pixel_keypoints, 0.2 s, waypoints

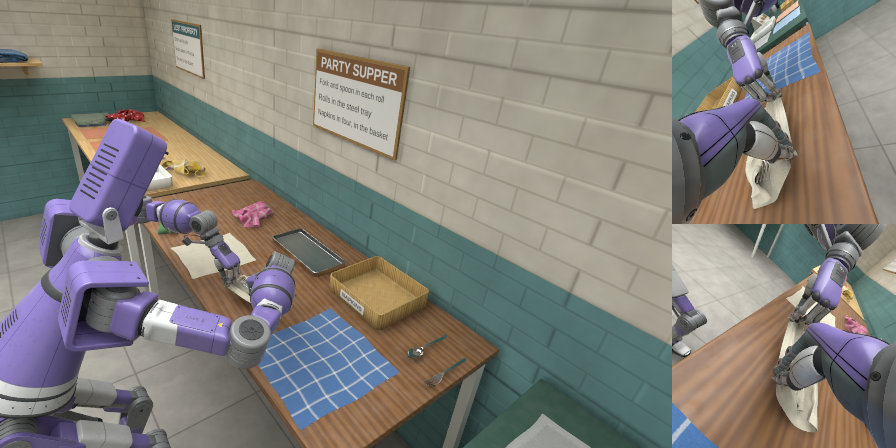R -258 258 1357, -4 87 49, -71 -37 60, 0, tips 15 41 125, 24 50 125, 4 49 126, -13 47 122. L -381 201 1438, -6 88 47, -86 -29 42, 0, tips 15 -41 126, 21 -55 126, 3 -49 126, -13 -47 122. Base. Camera 937, 7 -88 -46

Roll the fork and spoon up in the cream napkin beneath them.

R422569501426616499421610503t502522491i496488495m501492496r500501500 L390538501390580501394583501t502473489i499515493m501509495r500499500 B499500500
